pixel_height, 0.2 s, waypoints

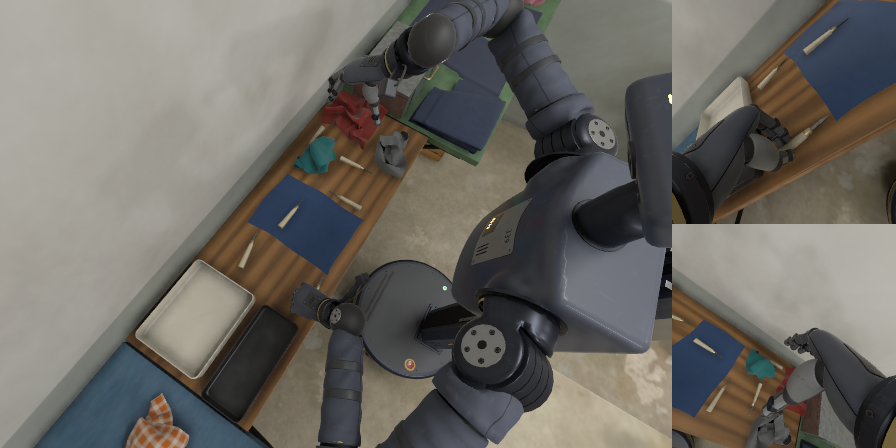R 74 512 483, 0 100 0, -85 0 52, 96, tips 15 -12 123, 21 106 124, 4 106 125, -13 107 122, -28 104 102. L -13 846 118, 0 100 0, 84 0 -54, 9, tips 16 -34 125, 21 -58 126, 4 -58 125, -12 -55 122, -28 -54 109. Base. Camera 876, 6 92 38, 100 -7 0

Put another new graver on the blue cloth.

R353108364 L310294046500500500491t500486496i500509497m500502499r500502499l500500500 B500500500
